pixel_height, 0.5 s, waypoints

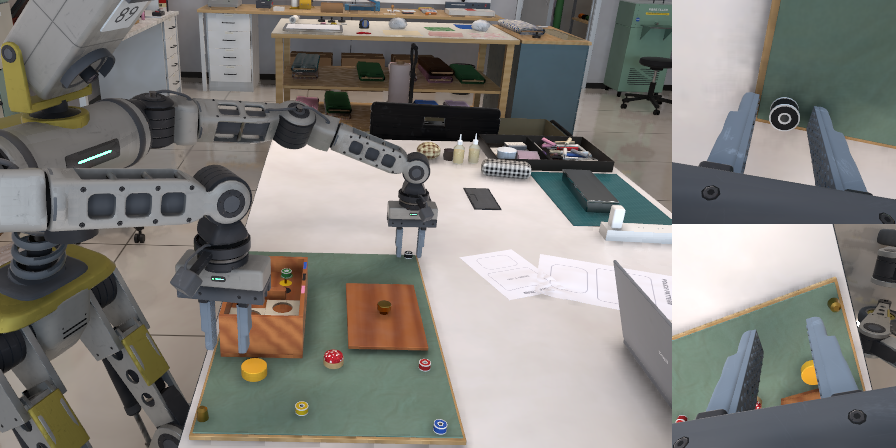R -131 490 705, 0 100 0, -99 0 13, 34. L 192 667 1340, 0 100 0, -100 0 -1, 37. Base. Camera 693, 1 41 91, 100 -3 0

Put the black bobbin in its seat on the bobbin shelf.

R226339203500500500500 L407246040500500500477
